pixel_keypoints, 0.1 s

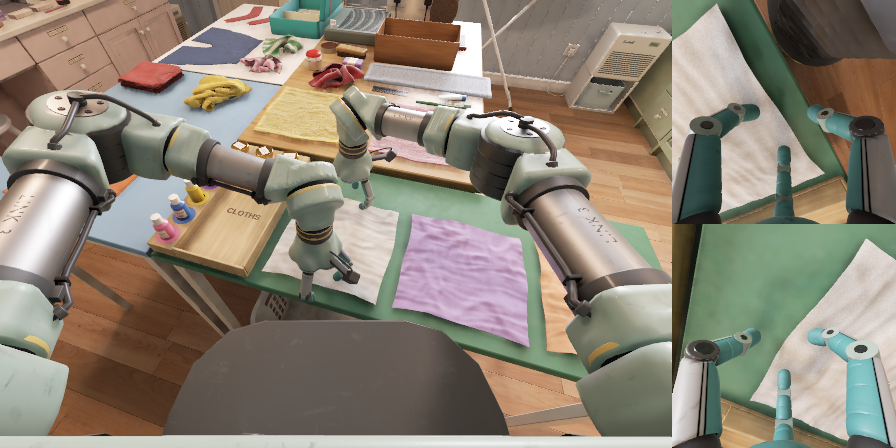R 39 -72 732, 2 57 82, -29 79 -53, 61, tips 0 -38 147, 33 19 146, -33 19 146. L -37 112 587, -2 67 74, -30 71 -64, 62, tips 0 39 146, 34 -20 147, -34 -20 147. Base. Head 0 52. Camera 553, 0 -62 -79

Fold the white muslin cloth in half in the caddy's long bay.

R515407507518440509509479504t500500500i500501501m499500500 L479529510475607512487561505t500501500i500500500m500500500 B500500500
